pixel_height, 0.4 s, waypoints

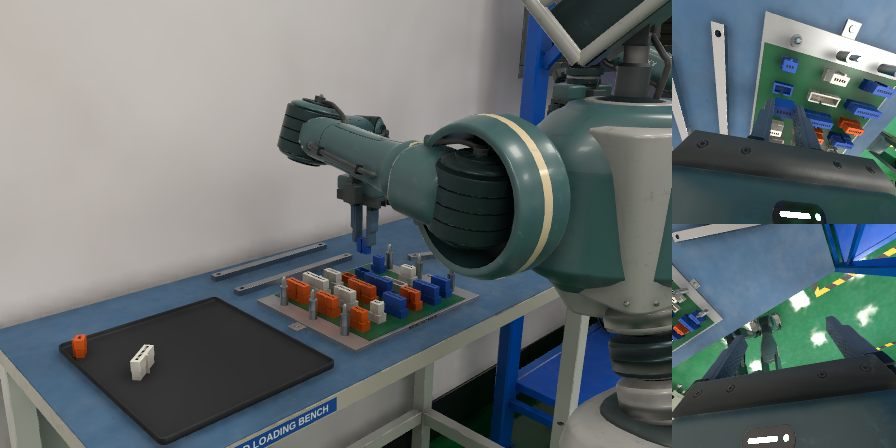R 476 212 1256, 0 100 0, 90 0 43, 110. L 60 389 1206, 0 100 0, 69 -1 -72, 27. Base. Camera 483, 0 29 96, 100 -1 0

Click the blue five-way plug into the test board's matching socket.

R575145272 L363246073501502500473
